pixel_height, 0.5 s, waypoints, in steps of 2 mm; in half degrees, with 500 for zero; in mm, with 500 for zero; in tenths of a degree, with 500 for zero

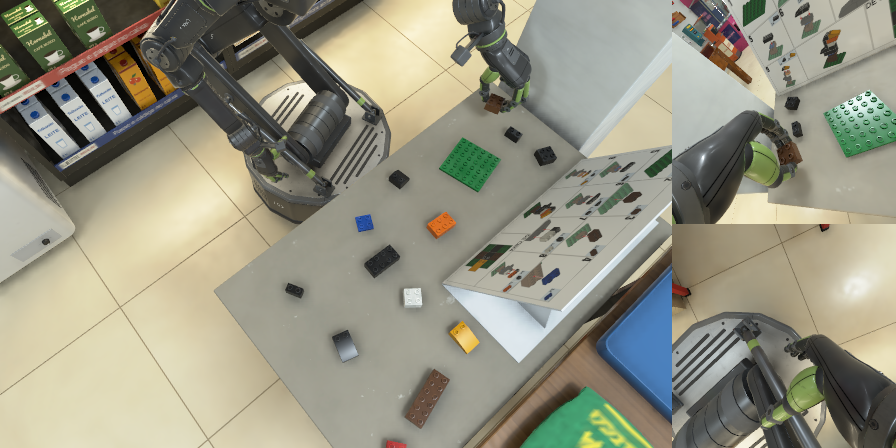R -176 1244 771, 41 63 66, -7 74 -66, 96, tips 15 -12 123, 21 106 124, 4 106 125, -13 107 122, -28 104 102. L 325 816 640, 0 100 0, -88 0 47, 26, tips 15 -25 124, 24 -67 125, 7 -67 125, -10 -41 56, -21 -41 51. Base. Camera 1624, -1 92 40, 100 2 0

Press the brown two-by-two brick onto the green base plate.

R283157190t500500500i500500500r500500500 L480140404499513499485t502480495i498511497m499509497r499498499l500500499
